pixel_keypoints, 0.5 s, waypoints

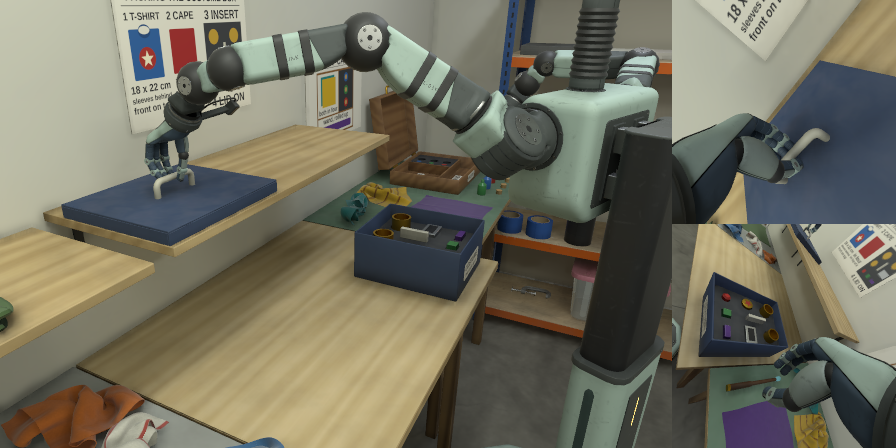R 453 -224 1512, 0 92 39, -97 9 -22, 27, tips 13 19 104, 20 59 105, 6 59 105, -8 33 55. L -308 -95 986, 0 92 39, 88 18 -44, 13, tips 13 -25 105, 17 -52 106, 4 -50 106, -10 -52 102. Base. Camera 693, 0 -92 -39

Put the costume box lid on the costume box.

R658322500660383499647385501t500500500i500500500m500500500r500500500 L330330500342425503335423497t501486497i500510498m500508498r500506499 B500500500
